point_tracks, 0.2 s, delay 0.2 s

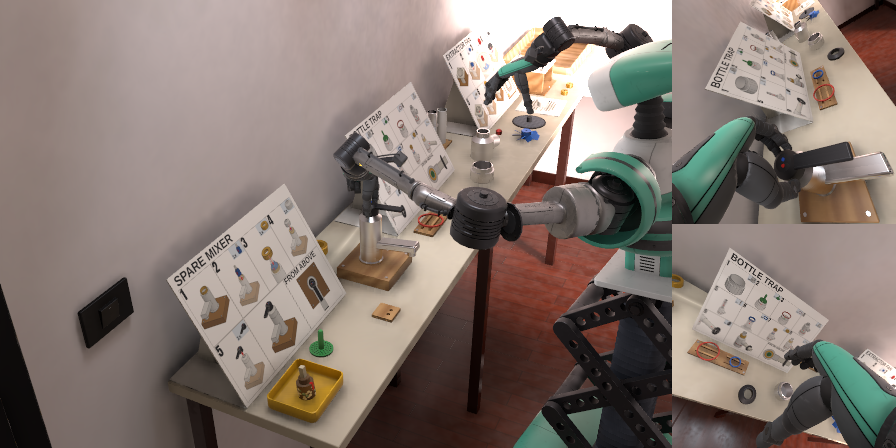R 437 -302 1939, 3 86 51, -78 -29 55, 96, tips 15 -12 123, 21 106 124, 4 106 125, -13 107 122, -28 104 102. L 79 -41 1812, 7 86 51, -17 51 -84, 36, tips 15 -21 125, 24 -72 126, 6 -71 125, -10 -43 56, -22 -42 51. Camera 1071, -3 -86 -51
0: (511.6, 57.8, 1.878)
1: (528.8, 108.6, 1.908)
2: (487.2, 99.0, 1.971)
3: (0.015, -0.012, 0.123)
4: (0.021, 0.106, 0.124)
5: (0.004, 0.106, 0.125)
6: (-0.013, 0.107, 0.122)
7: (-0.028, 0.104, 0.102)
10: (366.0, 160.0, 1.751)
11: (367.0, 211.6, 1.789)
12: (370.1, 199.9, 1.836)
13: (0.015, -0.021, 0.125)
14: (0.024, -0.072, 0.126)
15: (0.006, -0.071, 0.125)
16: (-0.010, -0.043, 0.056)
17: (-0.022, -0.042, 0.051)

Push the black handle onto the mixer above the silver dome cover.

0: (511.5, 57.8, 1.878)
1: (528.7, 108.7, 1.908)
2: (487.1, 99.0, 1.971)
10: (365.9, 160.3, 1.752)
11: (366.6, 213.3, 1.784)
12: (370.4, 198.8, 1.842)
13: (0.015, -0.013, 0.124)
14: (0.024, -0.081, 0.126)
15: (0.006, -0.080, 0.125)
16: (-0.010, -0.042, 0.058)
17: (-0.022, -0.041, 0.053)
